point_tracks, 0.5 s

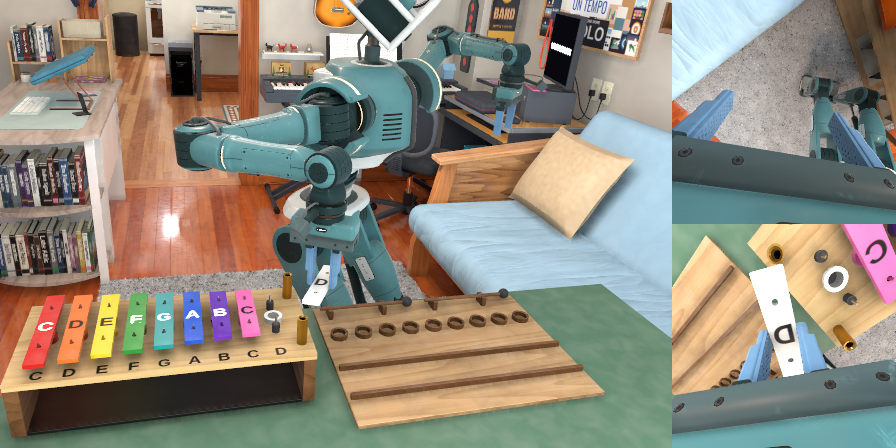R -25 97 1030, -6 91 41, -96 -16 21, 29. L 490 -283 1702, -6 91 41, -51 32 -80, 110. Base. Camera 704, 6 -91 -41
0: (324.8, 216.1, 0.980)
1: (334.5, 280.4, 1.024)
2: (307.9, 275.3, 1.035)
10: (509.4, 85.6, 1.653)
11: (495.5, 131.1, 1.650)
12: (507.9, 122.6, 1.754)
base: (0.000, 0.000, 0.000)

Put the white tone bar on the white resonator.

0: (282.3, 219.5, 0.976)
1: (292.3, 281.7, 1.027)
2: (268.9, 281.7, 1.022)
